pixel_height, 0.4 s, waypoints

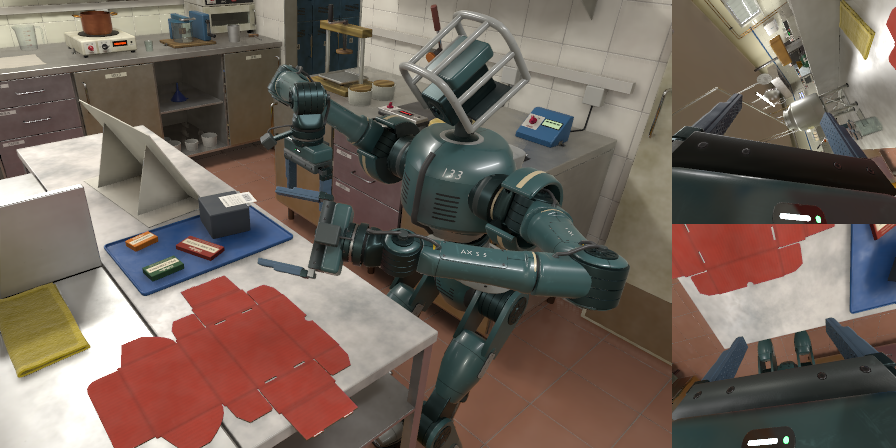R -45 498 993, 0 100 0, -61 0 79, 110. L -86 429 733, -97 -6 23, -20 76 -62, 110. Base. Camera 751, 2 50 87, 100 -3 0

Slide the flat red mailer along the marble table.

R306194253 L298236269399541520500 B500500500
